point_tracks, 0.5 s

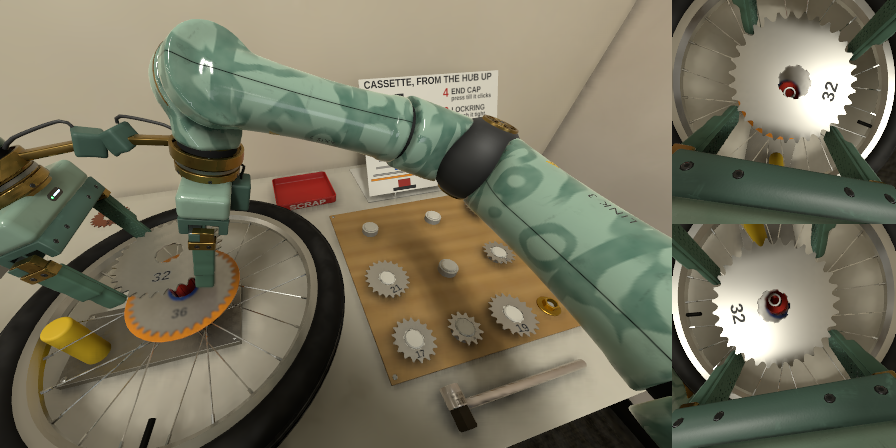R -176 30 346, -29 75 59, -26 -66 70, 103. L -275 48 326, 27 64 71, 26 66 -70, 103. Base. Head -14 43. Camera 442, 0 -73 -68
0: (207.8, 168.7, 0.275)
1: (203.8, 280.6, 0.303)
2: (212.3, 216.2, 0.389)
10: (16.3, 192.3, 0.240)
11: (107.5, 300.9, 0.283)
12: (138.9, 227.5, 0.369)
base: (0.000, 0.000, 0.000)
head: (-0.248, 0.751)

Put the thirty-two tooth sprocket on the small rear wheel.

0: (205.7, 195.7, 0.294)
1: (200.7, 298.5, 0.321)
2: (208.5, 234.5, 0.406)
10: (34.6, 219.4, 0.261)
11: (119.2, 315.0, 0.304)
12: (145.2, 244.3, 0.388)
